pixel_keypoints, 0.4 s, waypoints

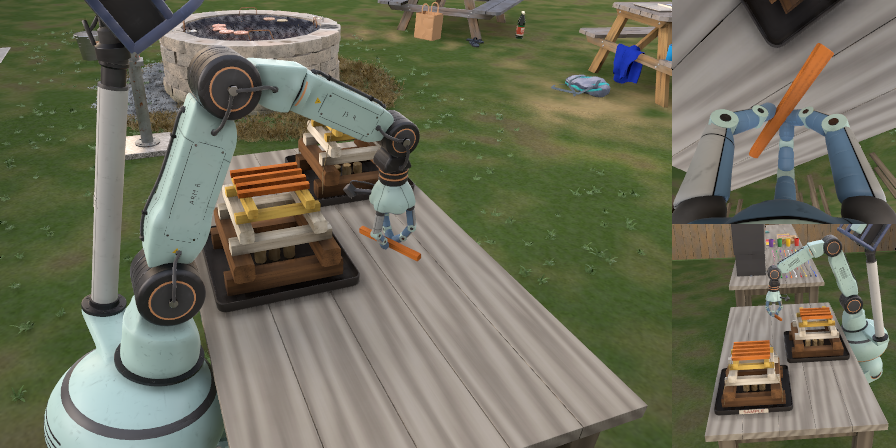R 120 34 1178, 2 83 55, 68 -42 60, 9, tips 0 -18 146, 6 7 142, -6 7 143. Base. Camera 763, 2 -86 -52

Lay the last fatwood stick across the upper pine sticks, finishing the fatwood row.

R527398457524479460527471459t500512495i494493496m506492495 B500500500
